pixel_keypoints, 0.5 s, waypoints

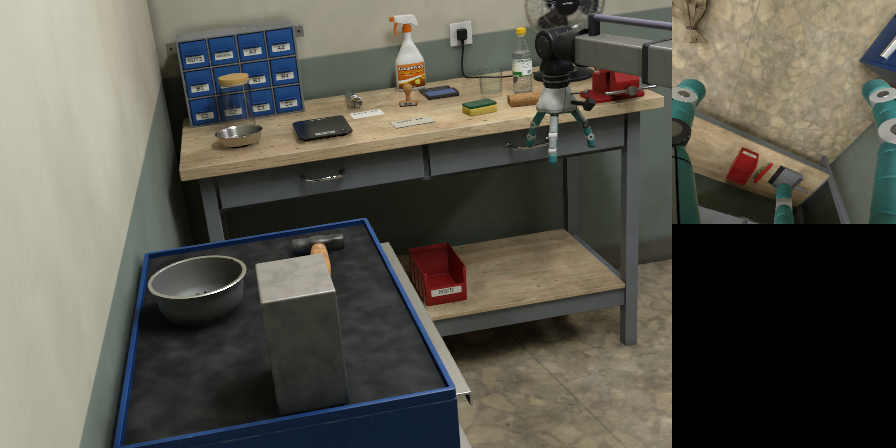R 523 -180 2028, 11 92 36, -98 16 -10, 142, tips 0 -82 147, 71 41 147, -71 41 147. Camera 653, -11 -92 -36

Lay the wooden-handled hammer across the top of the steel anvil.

R718296496
